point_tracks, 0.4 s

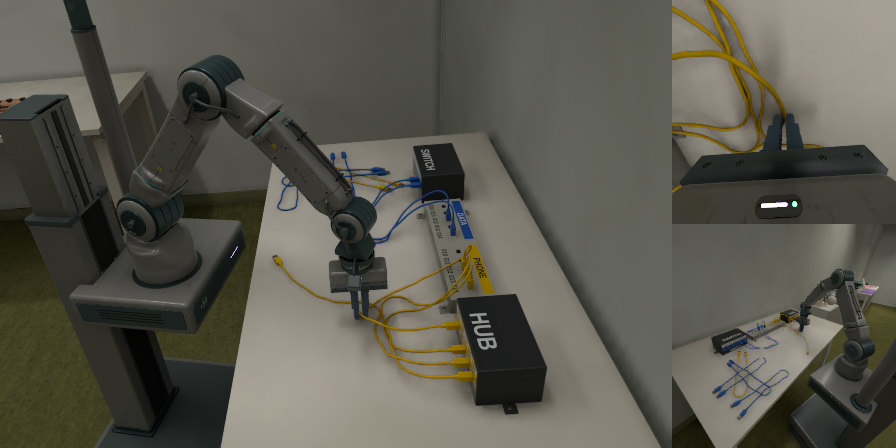R 51 181 1190, 8 84 53, -100 8 3, 6. Base. Camera 816, -8 -84 -54
0: (356.3, 264.0, 1.126)
1: (366.2, 310.6, 1.189)
2: (353.6, 311.5, 1.190)
base: (0.000, 0.000, 0.000)

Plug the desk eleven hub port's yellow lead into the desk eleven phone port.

0: (354.6, 267.6, 1.127)
1: (374.3, 313.4, 1.190)
2: (341.8, 315.6, 1.192)
